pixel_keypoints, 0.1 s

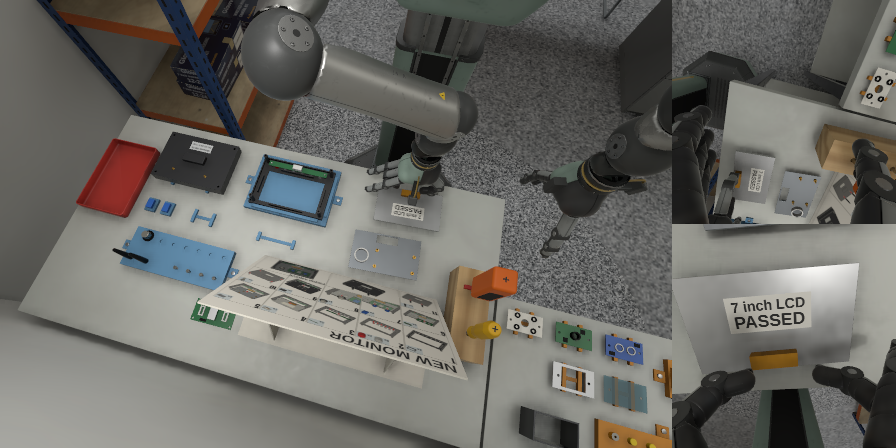R 182 -86 826, -1 33 94, -98 -20 6, 48, tips 0 -34 129, 23 99 133, 0 32 131, -23 102 130. L 401 -20 642, 3 34 94, -8 94 -34, 126, tips 0 76 145, 23 -74 147, 0 -74 147, -23 -74 147. Base. Camera 789, -2 -35 -94

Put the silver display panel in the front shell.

R584416507585454506559447506t500499500i500504497m500500500r500500500 L745442500709537500699433500 B500500500
